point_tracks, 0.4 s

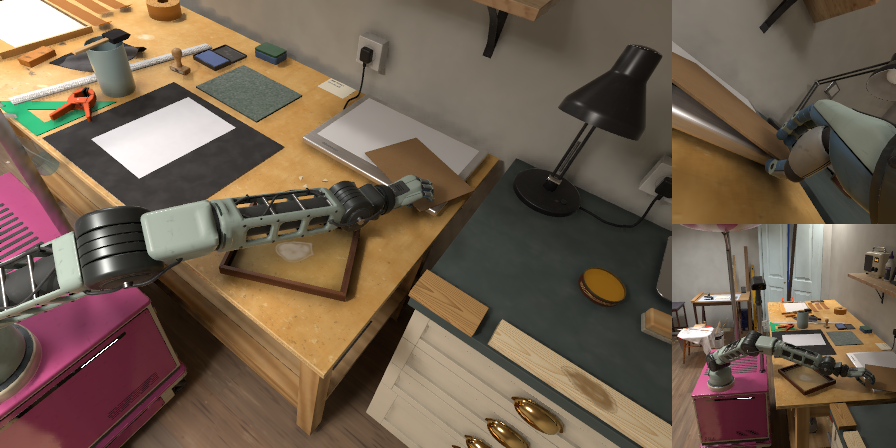R 191 -64 954, 51 28 81, 71 -67 -22, 28, tips 13 20 104, 17 60 105, 4 60 105, -10 59 102, -23 61 92. Camera 1586, 9 -66 -75
0: (395.4, 177.4, 0.857)
1: (407.7, 203.0, 0.959)
2: (422.7, 189.2, 0.949)
3: (0.013, 0.020, 0.104)
4: (0.017, 0.060, 0.105)
5: (0.004, 0.060, 0.105)
6: (-0.010, 0.059, 0.102)
7: (-0.023, 0.061, 0.092)

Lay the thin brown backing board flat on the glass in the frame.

0: (395.5, 174.1, 0.848)
1: (412.3, 196.3, 0.948)
2: (418.7, 190.4, 0.943)
3: (0.016, 0.051, 0.091)
4: (0.017, 0.042, 0.099)
5: (0.004, 0.051, 0.102)
6: (-0.010, 0.056, 0.102)
7: (-0.023, 0.058, 0.092)
